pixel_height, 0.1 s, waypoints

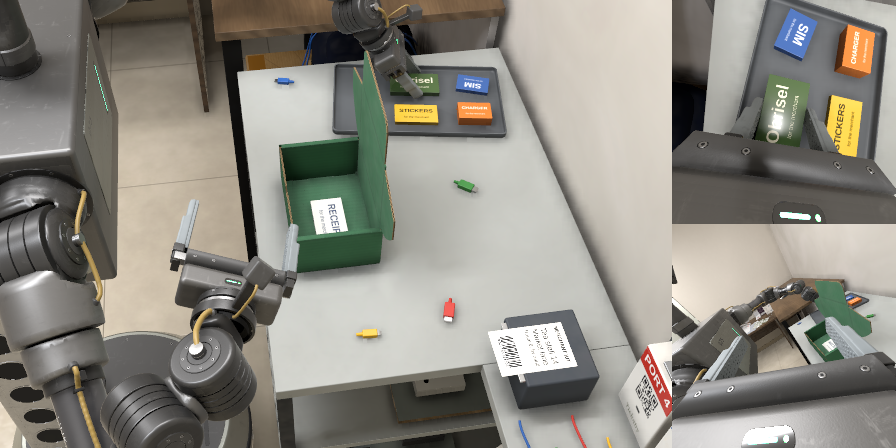R -103 749 606, 6 7 100, 96 27 -8, 110. L 173 1101 1271, 59 80 0, -1 0 -100, 58. Base. Camera 1120, 1 78 63, 100 -1 0

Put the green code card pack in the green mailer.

R243223372 L414080020500501502498 B500500500
